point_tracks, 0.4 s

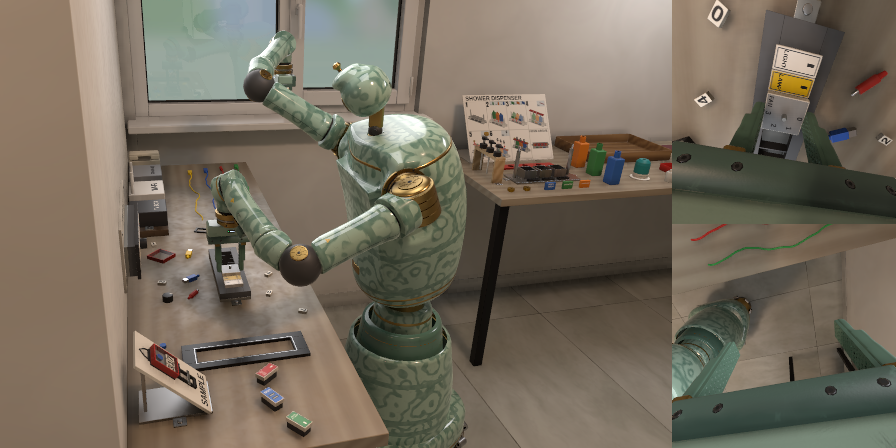R -185 -388 2098, -5 92 40, -29 -40 87, 110. L -268 106 1573, -6 92 40, -95 6 -29, 44. Base. Camera 789, 5 -92 -40
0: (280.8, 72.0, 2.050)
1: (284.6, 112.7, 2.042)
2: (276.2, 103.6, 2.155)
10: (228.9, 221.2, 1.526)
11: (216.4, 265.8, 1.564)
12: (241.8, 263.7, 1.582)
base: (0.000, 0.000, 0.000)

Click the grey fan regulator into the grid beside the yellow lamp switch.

10: (229.1, 223.7, 1.528)
11: (218.6, 267.9, 1.568)
12: (240.0, 266.2, 1.584)
